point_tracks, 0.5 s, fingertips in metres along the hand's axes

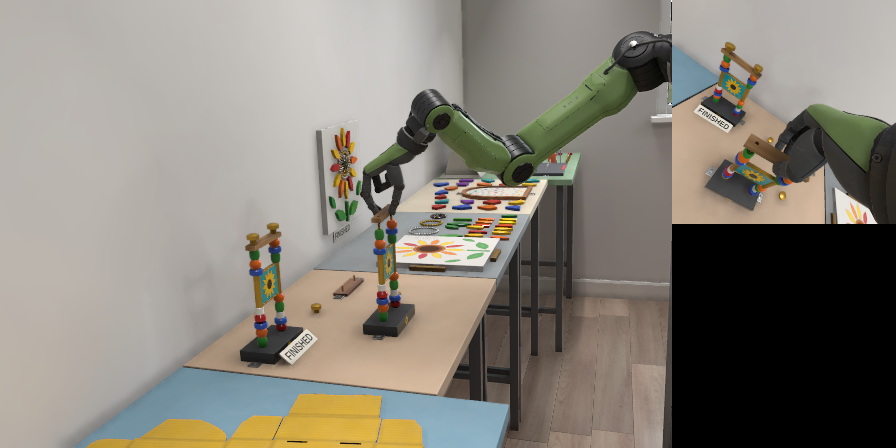R 98 -32 1463, 6 97 25, -93 -4 37, 16, tips 15 30 124, 24 60 125, 7 61 125, -10 43 56. Base. Camera 554, -6 -97 -22
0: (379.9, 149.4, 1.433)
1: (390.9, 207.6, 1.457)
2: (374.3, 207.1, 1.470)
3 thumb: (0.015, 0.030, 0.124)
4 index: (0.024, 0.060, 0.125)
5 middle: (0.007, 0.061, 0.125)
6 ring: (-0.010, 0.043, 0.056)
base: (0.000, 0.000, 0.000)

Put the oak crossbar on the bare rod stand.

0: (380.5, 157.2, 1.436)
1: (388.0, 215.0, 1.463)
2: (378.2, 214.7, 1.471)
3 thumb: (0.017, 0.043, 0.120)
4 index: (0.022, 0.051, 0.123)
5 middle: (0.006, 0.055, 0.123)
